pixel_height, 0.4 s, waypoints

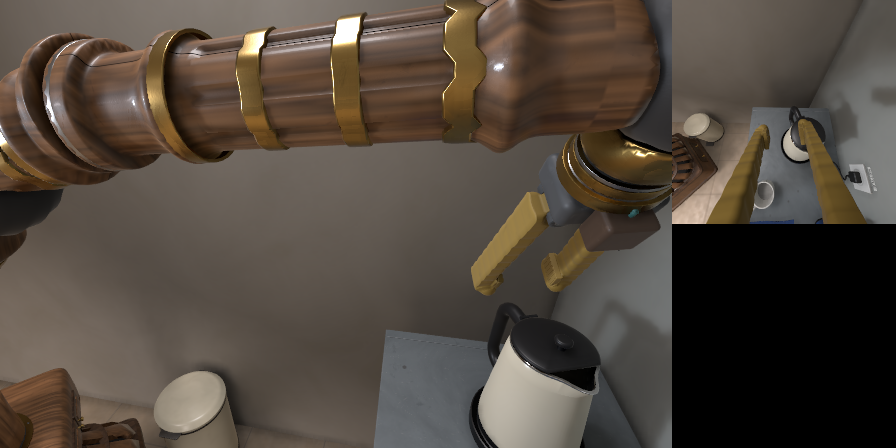R 224 273 366, 14 82 56, 99 -11 -8, 60. Camera 641, -1 48 88, 100 2 0

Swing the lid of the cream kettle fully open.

R584322313509538510500
